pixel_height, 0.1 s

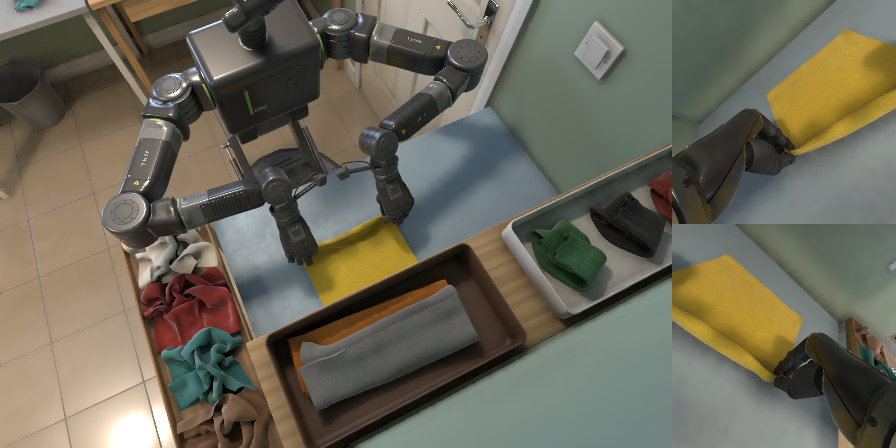R -99 999 354, -1 100 1, 45 1 -89, 0, tips 14 37 125, 22 51 126, 4 53 126, -13 47 122, -27 49 110. L 106 999 448, -1 100 1, -45 -1 89, 0, tips 16 -36 125, 23 -51 126, 3 -52 126, -13 -47 122, -28 -49 109. Base. Camera 1043, -3 92 40, 100 3 0

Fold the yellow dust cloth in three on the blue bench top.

R308252054508500504500t504534485i497483492m501489495r500500500l499501499 L388217055508500504499t503466484i496518492m502510495r500500500l500500500 B500500500
